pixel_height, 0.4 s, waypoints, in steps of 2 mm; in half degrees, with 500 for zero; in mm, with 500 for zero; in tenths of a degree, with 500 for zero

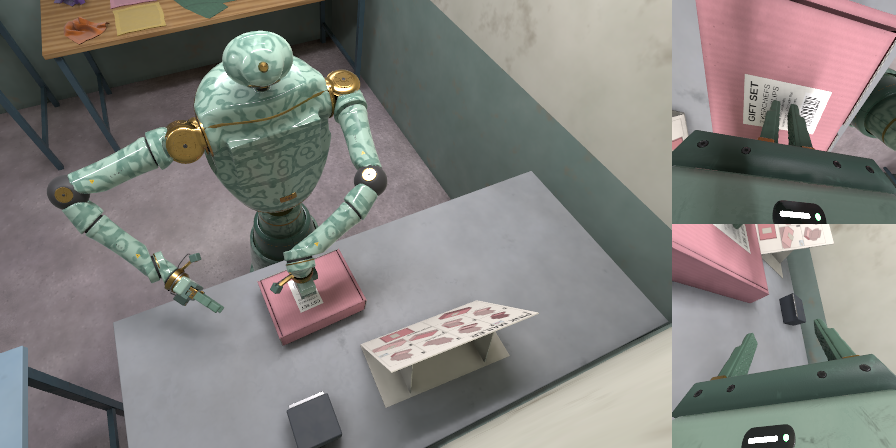R -329 1076 417, 83 30 -46, 15 -93 -34, 80. L -90 1145 501, -1 100 0, -41 0 91, 13. Base. Camera 2039, 1 84 55, 100 -1 0

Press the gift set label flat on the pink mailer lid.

R216307482500500500500 L303291443500500500500
